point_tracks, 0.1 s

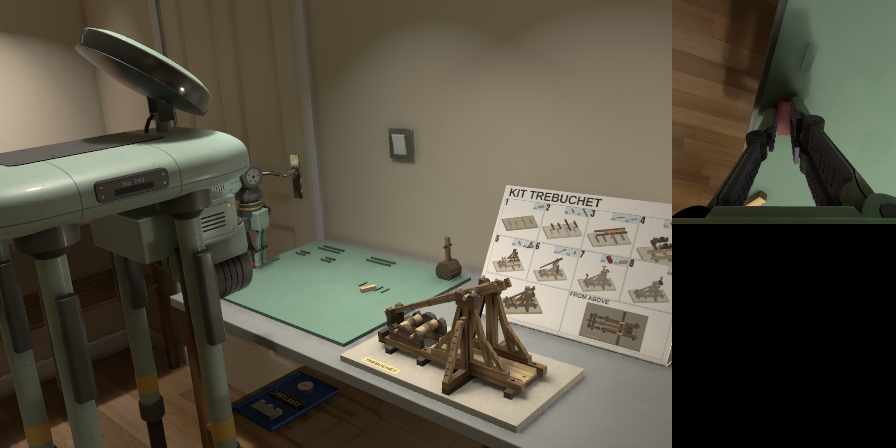R -227 100 1898, 8 96 28, 88 7 -48, 14. Base. Camera 1454, -8 -96 -28
0: (250.8, 217.8, 1.864)
1: (251.0, 257.3, 1.906)
2: (260.5, 258.4, 1.890)
base: (0.000, 0.000, 0.000)

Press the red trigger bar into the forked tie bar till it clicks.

0: (250.4, 214.8, 1.861)
1: (252.5, 254.7, 1.900)
2: (258.2, 255.3, 1.891)
